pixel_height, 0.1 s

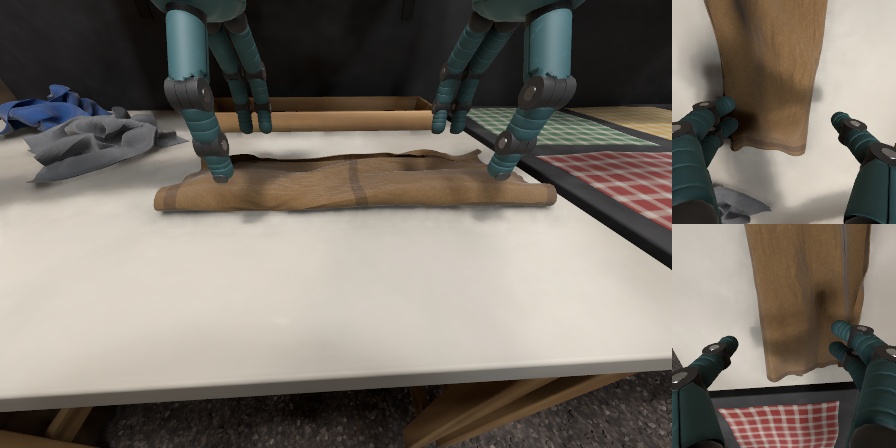R 135 76 228, 0 100 0, -1 0 100, 92, tips 0 -55 146, 12 54 147, -12 54 147. L -95 77 226, 1 100 1, 2 1 -100, 95, tips 0 57 146, 12 -55 147, -12 -55 147. Base. Head -3 40. Camera 143, 0 64 77, 100 0 0

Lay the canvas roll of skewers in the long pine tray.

R471136065500500500501t500500500i500500500m500500500 L240137065500500500501t500500500i500500500m500500500 B500500500 E501499
